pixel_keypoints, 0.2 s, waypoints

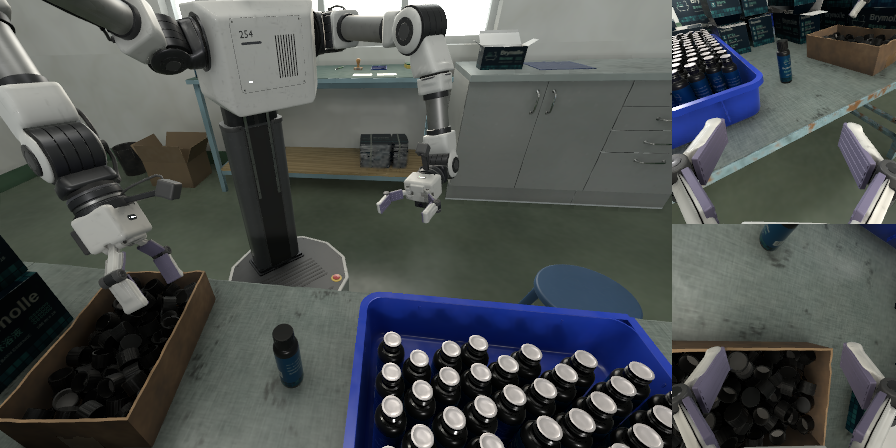R -252 98 439, 45 87 18, 8 16 -98, 96. L 138 -22 656, -60 58 -55, -77 -21 61, 96. Camera 489, -4 -83 -56

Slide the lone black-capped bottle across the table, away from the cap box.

R303514517377590494325652505 L569464473519498471566521472
